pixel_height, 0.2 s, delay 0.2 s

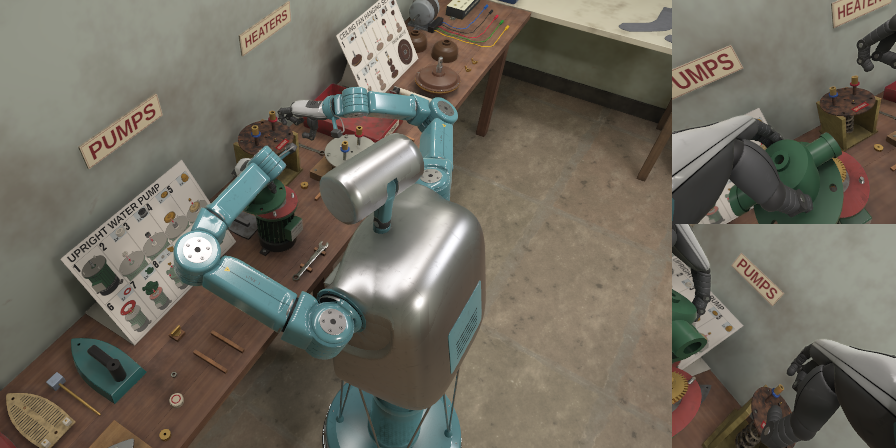R -120 1014 1279, -40 91 15, -85 -42 32, 32, tips 16 14 109, 16 80 109, 6 43 75. L -204 1047 1096, 18 94 29, 85 0 -53, 72, tips 16 -3 124, 22 -89 125, 4 -92 125. Base. Camera 1347, 0 74 67, 100 0 0

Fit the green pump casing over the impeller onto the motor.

R293130334500500500501t500500500i499500500m501500499 L258183303500500500485t503462495i499526497m501515499 B527457499
